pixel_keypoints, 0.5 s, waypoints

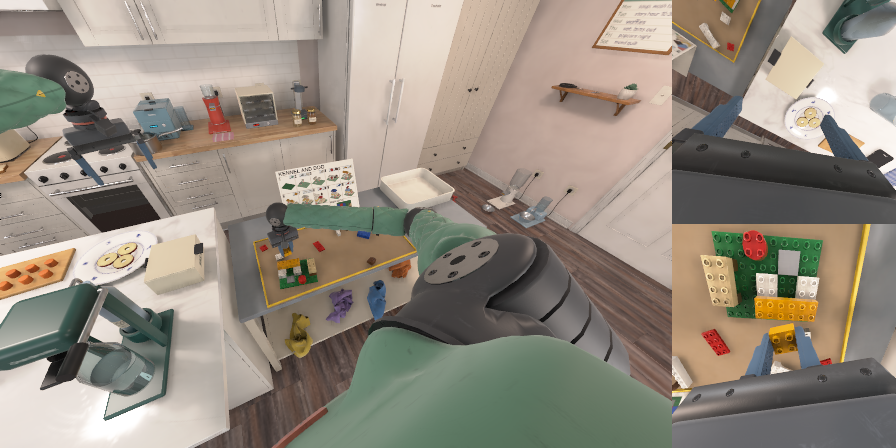R -211 116 959, -1 72 69, -87 34 -37, 31. L -562 -141 602, -1 73 69, -71 48 -51, 110. Camera 848, 1 -73 -69

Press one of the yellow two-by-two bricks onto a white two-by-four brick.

R439533466449559462440562474 L259352501
